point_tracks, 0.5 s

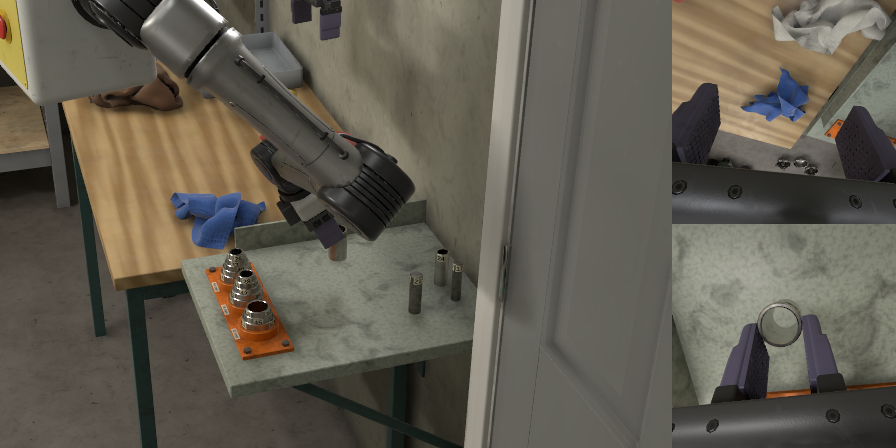R -14 12 1863, 42 70 58, 33 48 -81, 30. L -39 -378 2117, -1 87 50, 51 43 -74, 94. Camera 1057, 1 -87 -50
0: (294.8, 178.4, 1.793)
1: (321.8, 223.2, 1.883)
2: (331.6, 237.7, 1.843)
10: (314.5, -39.4, 2.057)
11: (330.0, 32.2, 2.074)
12: (299.8, 14.3, 2.159)

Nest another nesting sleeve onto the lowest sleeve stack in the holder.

0: (233.3, 202.3, 1.707)
1: (265.8, 249.8, 1.792)
2: (272.7, 262.1, 1.761)
10: (314.5, -39.2, 2.057)
11: (330.0, 32.5, 2.075)
12: (299.7, 14.4, 2.159)
